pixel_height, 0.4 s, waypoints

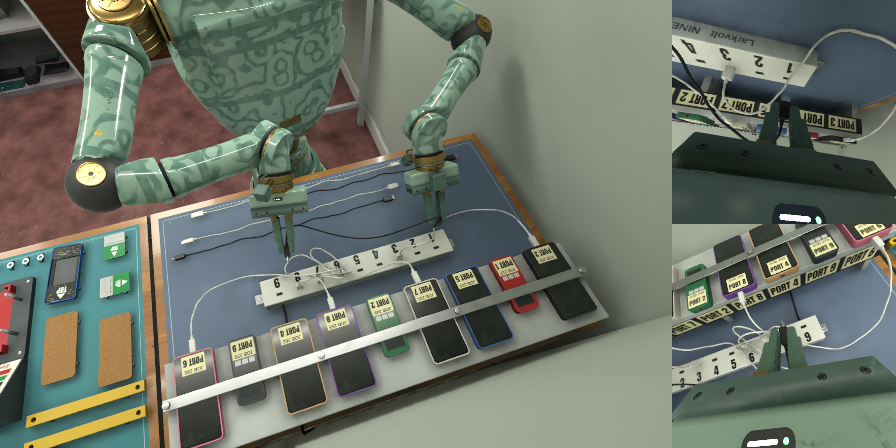R -111 663 302, 9 70 -71, -99 0 -13, 11. L 228 716 398, 21 73 -65, 96 -3 28, 15. Base. Camera 832, -1 88 47, 100 1 0

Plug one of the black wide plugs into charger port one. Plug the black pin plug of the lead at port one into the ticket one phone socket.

R294245173500490500489 L436226094497498502486 B501500500
